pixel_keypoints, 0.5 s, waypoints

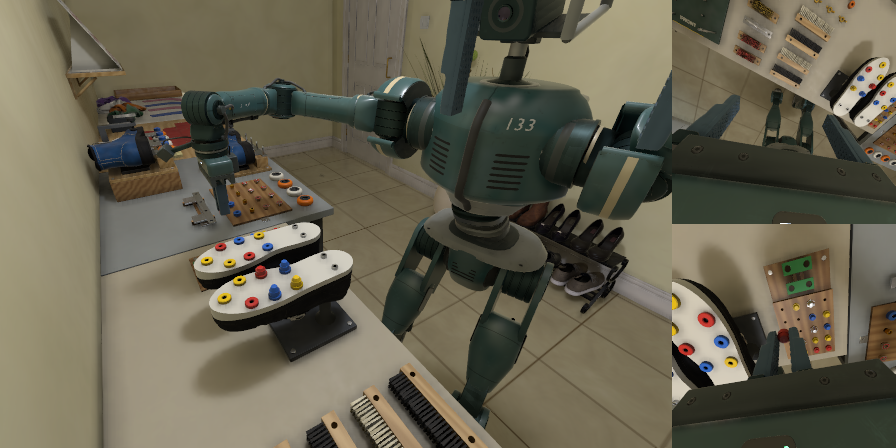R -249 -38 717, 0 86 51, -53 -44 73, 15. L 136 -77 217, -1 86 52, -74 -35 58, 110. Base. Camera 527, 1 -86 -52

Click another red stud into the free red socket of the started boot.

R388428209402531242399523233 L783070500
